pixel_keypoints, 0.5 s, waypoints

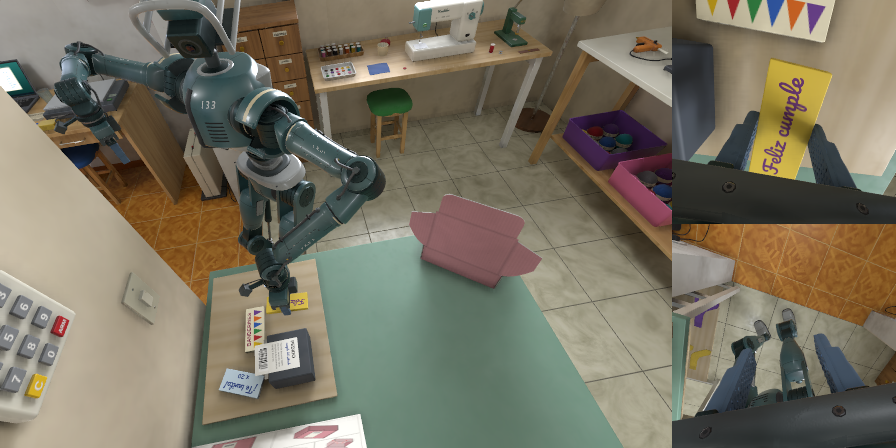R -677 -219 1005, 9 62 78, -66 -55 51, 60. L -143 228 928, 8 63 77, -10 -77 63, 49. Base. Camera 1727, -8 -63 -78

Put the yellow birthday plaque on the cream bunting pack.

R260346500 L420583456435600457427629464 B500500500
